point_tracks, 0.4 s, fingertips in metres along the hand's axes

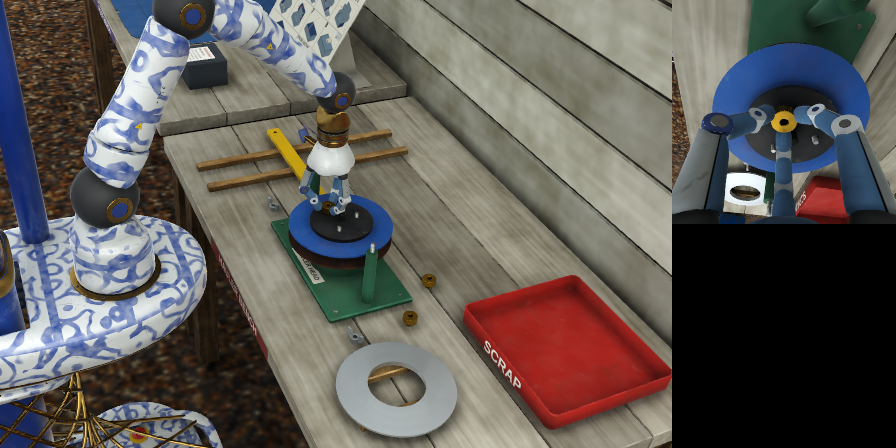R -16 -41 1584, -6 79 61, 99 -4 15, 22, tips 0 -19 146, 15 11 146, -17 9 146. Base. Camera 1063, 6 -79 -61
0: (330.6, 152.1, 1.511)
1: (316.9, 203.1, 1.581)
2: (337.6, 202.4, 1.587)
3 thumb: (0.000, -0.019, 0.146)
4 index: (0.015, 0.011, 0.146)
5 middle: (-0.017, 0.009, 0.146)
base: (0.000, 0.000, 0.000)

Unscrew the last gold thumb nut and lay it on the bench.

0: (330.6, 152.1, 1.511)
1: (324.2, 206.2, 1.575)
2: (330.3, 199.2, 1.594)
3 thumb: (0.000, -0.006, 0.140)
4 index: (0.001, -0.002, 0.137)
5 middle: (-0.001, 0.003, 0.138)
